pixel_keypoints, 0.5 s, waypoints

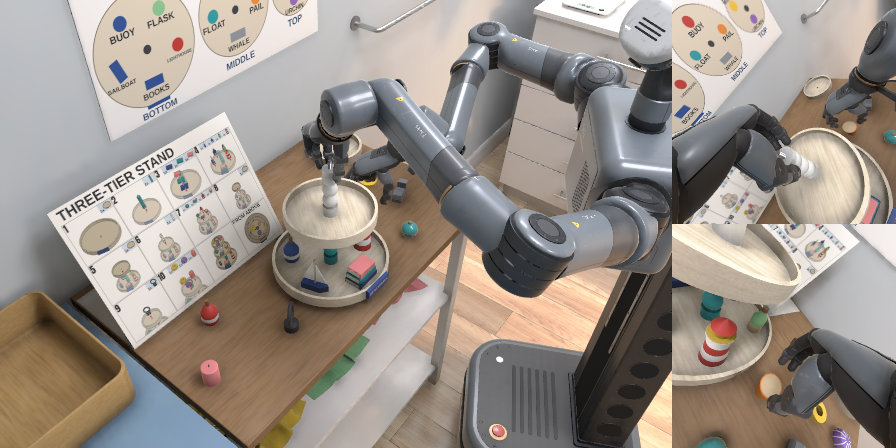R 76 -61 1394, 0 73 68, -98 -14 16, 49, tips 17 14 124, 26 79 125, 6 80 124, -13 40 67. L -11 -107 1152, 0 73 68, 42 62 -67, 32, tips 20 -22 124, 26 -71 124, 6 -70 124, -13 -40 59. Base. Camera 970, 0 -74 -68

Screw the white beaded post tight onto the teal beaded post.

R534395500548461500516455500t500500500i500500500r500500500 L493333500502426501484404500t497500500i500499500m500498500r500500507 B500500500
